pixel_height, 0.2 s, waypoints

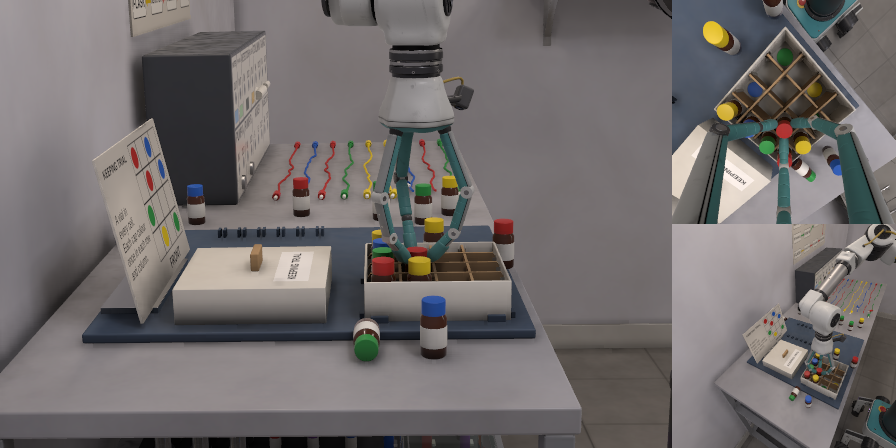R 85 326 1131, 0 100 0, 23 0 -97, 23, tips 0 -18 200, 17 8 200, -15 9 199. Base. Camera 403, -1 25 97, 100 2 0

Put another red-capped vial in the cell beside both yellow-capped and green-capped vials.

R415240087500500500504t500497500i503501500m498501500
